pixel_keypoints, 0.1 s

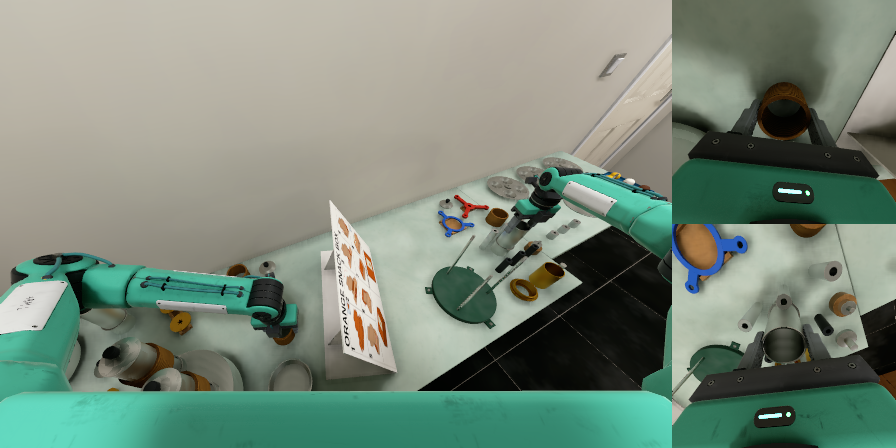R 641 17 790, 0 68 73, 100 -5 4, 55. L -156 306 651, 0 68 73, 100 -4 4, 66. Base. Head 0 47. Camera 721, 0 -68 -73

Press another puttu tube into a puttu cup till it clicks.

R705462485673502486690501486 L435627478459651481431654482 B500500500
